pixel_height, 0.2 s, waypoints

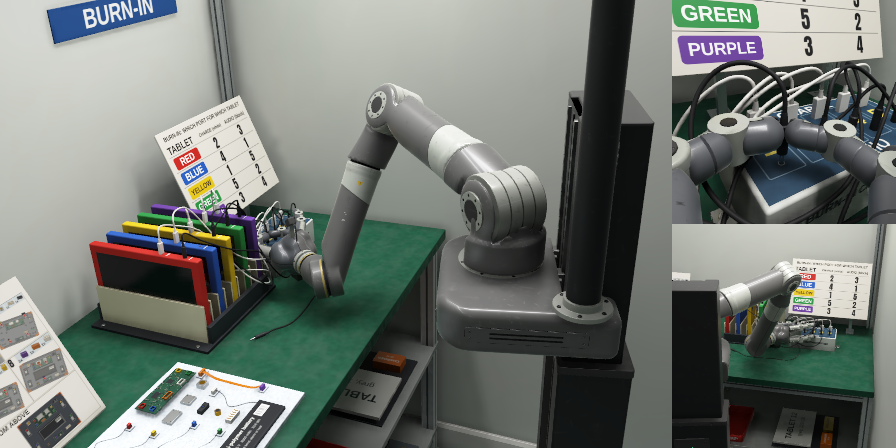R -218 750 1606, -56 -3 83, 83 -2 56, 0, tips 0 -13 158, 30 95 177, 0 11 161, -30 95 176. Base. Camera 854, -2 41 91, 100 6 0

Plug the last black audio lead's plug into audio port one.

R266236099501500500500t500517488m500473480r500501500 B500500500
